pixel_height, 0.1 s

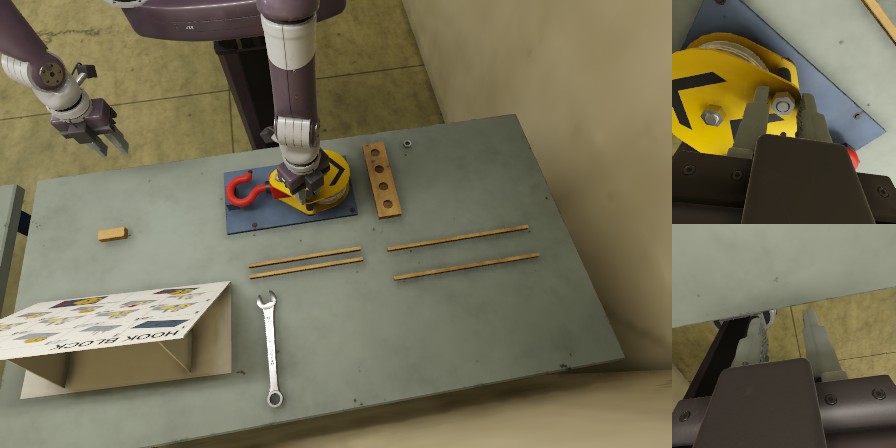R -490 670 473, 0 100 1, -99 0 -15, 35. L -66 717 386, 0 100 -1, -78 -1 -63, 29. Base. Camera 816, 0 92 40, 100 0 0

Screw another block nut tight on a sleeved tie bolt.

R112147146 L306191099501441501500 B500500500
